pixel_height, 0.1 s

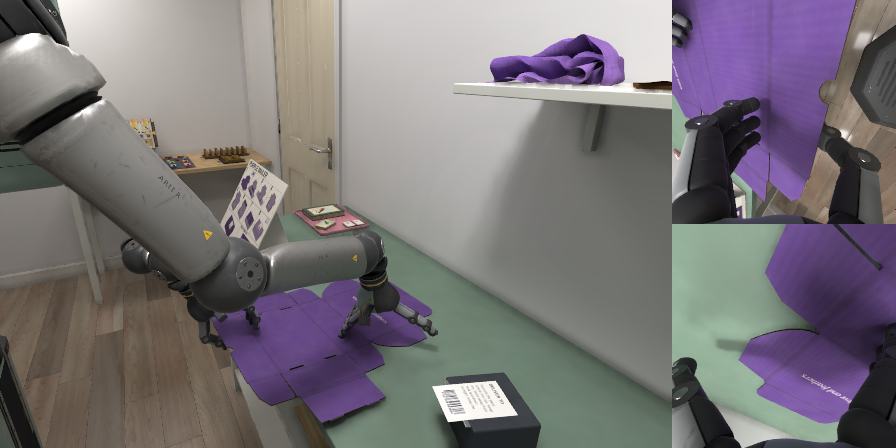R 115 569 778, 24 96 10, -91 19 36, 126, tips 0 -103 125, 23 103 128, 0 102 128, -23 102 129. L -226 556 776, 43 87 25, -74 49 -45, 59, tips 0 41 145, 23 -36 147, 0 -36 147, -23 -36 147. Base. Camera 591, 0 36 93, 100 1 0

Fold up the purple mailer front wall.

R386338011498501493500t500501500i500495503m500499500r500499500 L241313075500500500485t500496500i500500500m500500500r500500500 B500500500
